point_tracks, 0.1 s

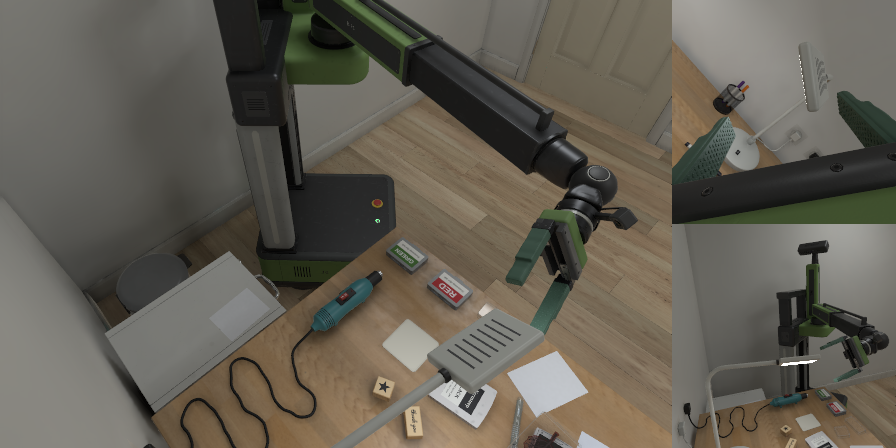R 286 116 687, -59 70 -40, -49 -70 -52, 110. Camera 1736, -3 -64 -77
0: (559.9, 243.2, 0.734)
1: (539.0, 327.1, 0.721)
2: (515.3, 273.1, 0.653)

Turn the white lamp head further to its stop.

0: (560.8, 239.9, 0.718)
1: (539.0, 324.7, 0.690)
2: (521.0, 260.9, 0.627)
